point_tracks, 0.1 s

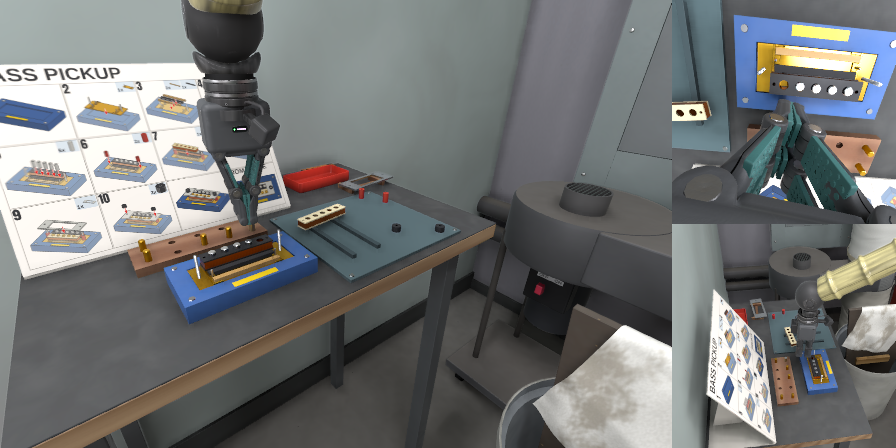R -131 -23 492, -2 88 47, -90 19 -39, 0. Camera 274, 1 -90 -44
0: (233.9, 121.3, 0.435)
1: (250.5, 205.5, 0.496)
2: (236.5, 207.8, 0.488)

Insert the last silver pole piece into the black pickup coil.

0: (237.0, 115.4, 0.472)
1: (260.5, 195.5, 0.530)
2: (231.2, 196.4, 0.524)
